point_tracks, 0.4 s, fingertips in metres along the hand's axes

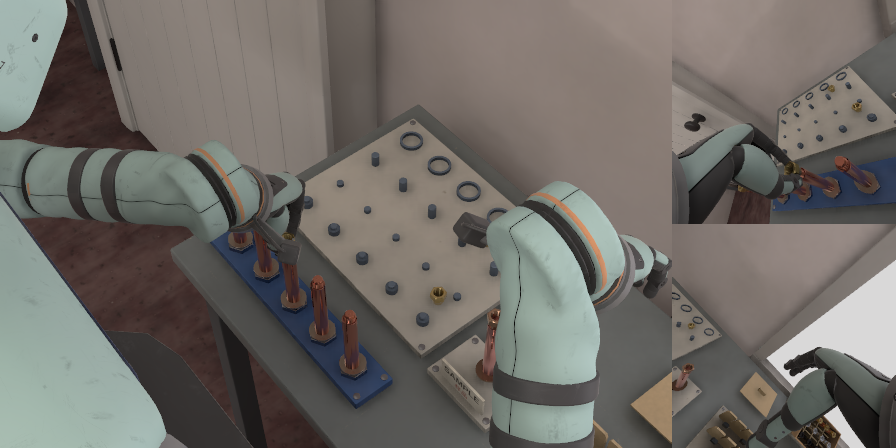R 221 73 867, 4 63 78, 80 -49 36, 81, tips 13 -10 103, 18 89 104, 3 90 105. L -54 15 1117, 4 63 78, -42 72 -56, 5, tips 13 -26 105, 13 -51 106, 5 -36 62. Base. Camera 998, -4 -63 -78
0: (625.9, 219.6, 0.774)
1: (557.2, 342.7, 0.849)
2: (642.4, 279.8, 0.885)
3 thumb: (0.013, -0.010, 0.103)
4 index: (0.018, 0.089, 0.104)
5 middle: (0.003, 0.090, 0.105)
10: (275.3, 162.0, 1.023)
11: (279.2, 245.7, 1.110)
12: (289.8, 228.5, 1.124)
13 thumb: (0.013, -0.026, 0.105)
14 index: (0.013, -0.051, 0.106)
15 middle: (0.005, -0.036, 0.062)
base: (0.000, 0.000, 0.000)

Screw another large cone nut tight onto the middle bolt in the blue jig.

0: (625.1, 219.0, 0.774)
1: (556.7, 342.2, 0.849)
2: (641.9, 279.2, 0.885)
10: (275.2, 163.0, 1.024)
11: (276.6, 241.5, 1.115)
12: (293.3, 234.2, 1.120)
13 thumb: (0.014, -0.038, 0.101)
14 index: (0.015, -0.039, 0.102)
15 middle: (0.005, -0.036, 0.057)
